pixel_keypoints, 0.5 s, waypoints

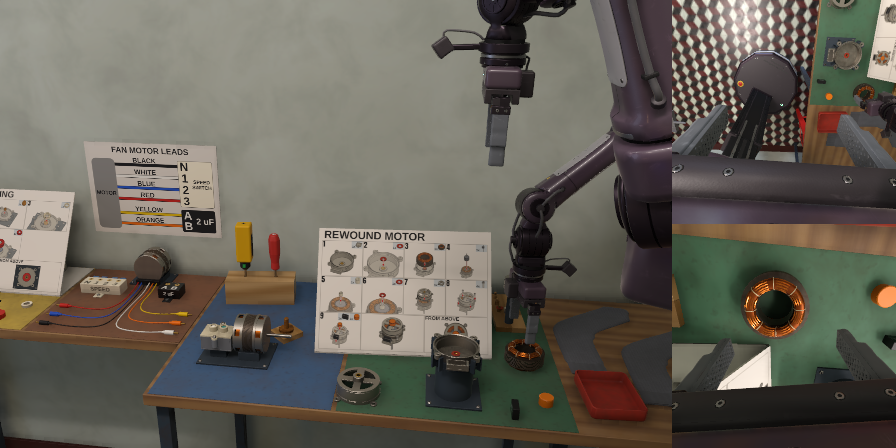R 421 230 1398, 0 94 35, 4 35 -94, 103. L 236 -113 919, -1 94 34, 19 -34 92, 110. Base. Camera 1606, 0 -94 -35

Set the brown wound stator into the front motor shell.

R693601518679651517696693519 L664262500654372500658401500 B500500500
